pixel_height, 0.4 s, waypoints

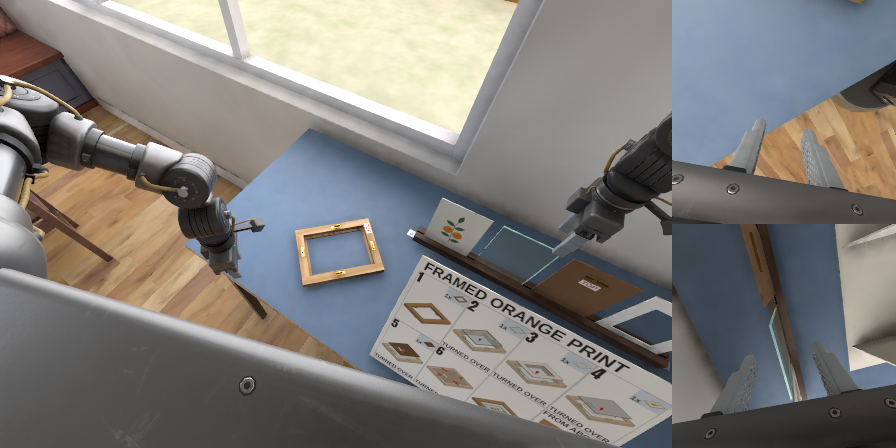R 462 512 298, -4 100 -5, -56 -6 -83, 60. L -248 664 310, 0 100 0, 19 0 -98, 40. Base. Camera 745, 0 84 55, 100 0 0

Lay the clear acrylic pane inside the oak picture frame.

R548249180503499498469 L235264081 B500500500
